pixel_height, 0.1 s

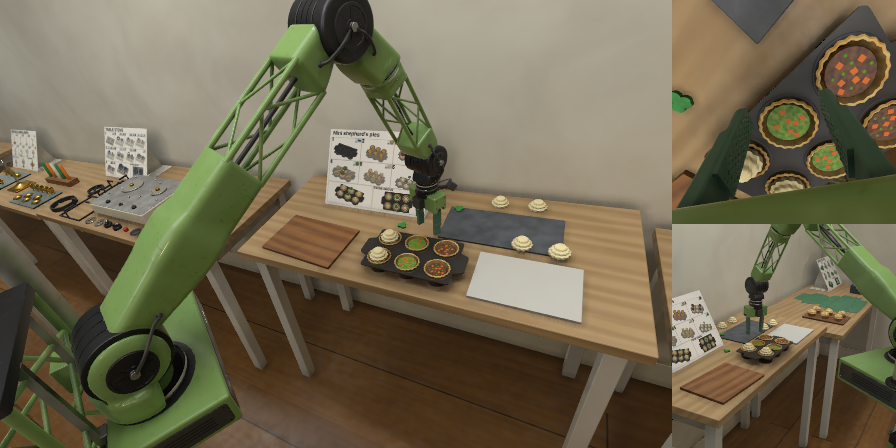R 160 739 941, 0 100 0, 51 0 -86, 63. Base. Camera 822, -11 58 81, 98 18 0

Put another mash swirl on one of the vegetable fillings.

R445226084500503500500 B500500500
